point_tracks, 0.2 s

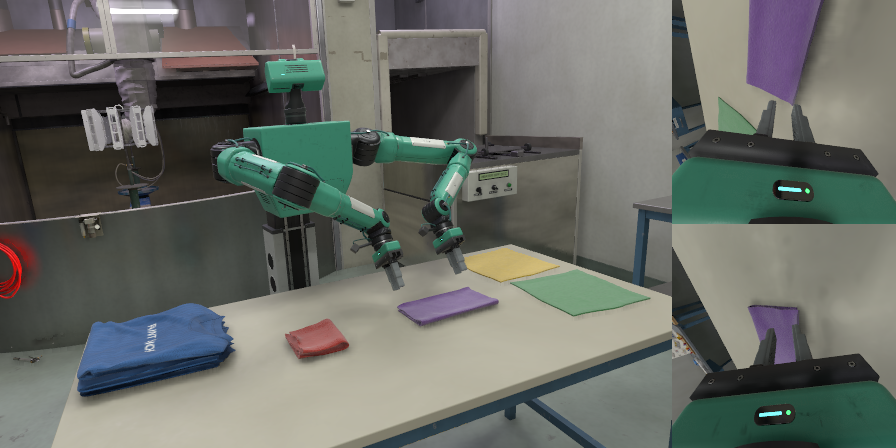R 185 182 1348, 30 90 -32, -30 40 86, 24. L 398 143 1440, 30 90 -32, -31 41 86, 24. Base. Camera 1383, -7 -97 -23
0: (383.5, 247.0, 1.386)
1: (400.0, 281.6, 1.329)
2: (393.8, 285.8, 1.367)
10: (444.8, 233.8, 1.478)
11: (455.4, 269.9, 1.459)
12: (462.9, 265.4, 1.421)
base: (0.000, 0.000, 0.000)

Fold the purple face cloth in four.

0: (385.4, 239.7, 1.368)
1: (399.9, 276.8, 1.325)
2: (393.0, 279.2, 1.365)
10: (447.2, 227.1, 1.460)
11: (454.7, 264.0, 1.456)
12: (462.9, 261.3, 1.417)
